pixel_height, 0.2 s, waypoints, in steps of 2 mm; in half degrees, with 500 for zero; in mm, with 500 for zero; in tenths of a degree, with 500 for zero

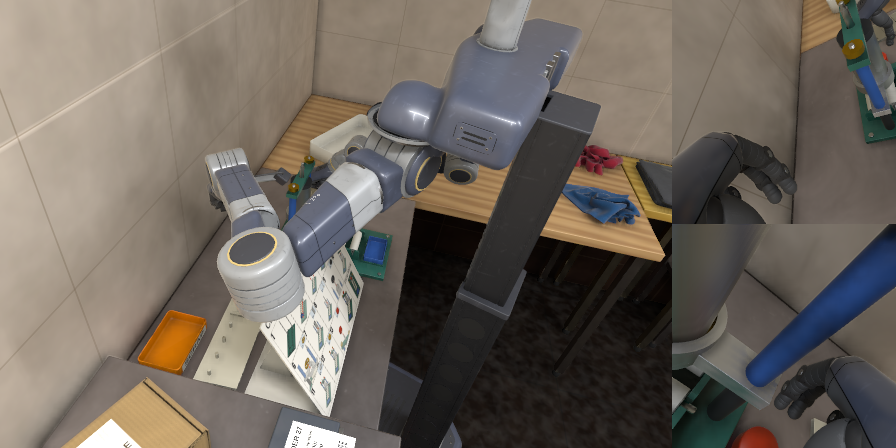R 20 885 1193, 0 100 0, -97 0 23, 56, tips 15 11 125, 24 82 125, 7 82 125, -10 41 66, -22 39 59. L -154 666 799, 0 100 -1, 23 -1 -97, 38, tips 15 -20 124, 24 -73 126, 6 -74 125, -10 -40 66, -21 -39 60. Base. Camera 1744, 7 63 77, 99 -10 0

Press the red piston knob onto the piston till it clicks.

R313199430500500500501t500500500i500500501m500501501r500500500l500500500 L236219539500500500501t500500500r500500500l500500500 B500500500
